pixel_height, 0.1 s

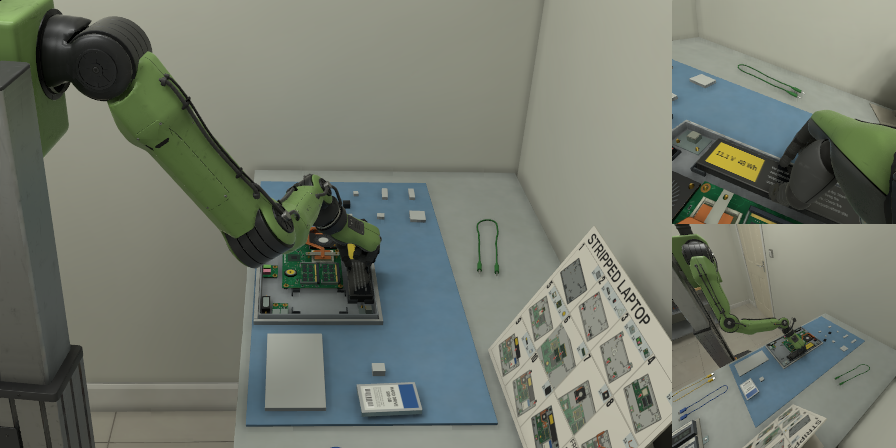R 79 940 1500, -1 96 29, 100 0 3, 15, tips 15 27 125, 15 67 126, 7 45 62, -11 43 56. Base. Camera 978, 2 49 87, 100 -4 0

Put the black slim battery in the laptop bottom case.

R357260039500500500485t501505498i501495498m500498507r501499505 B500500500
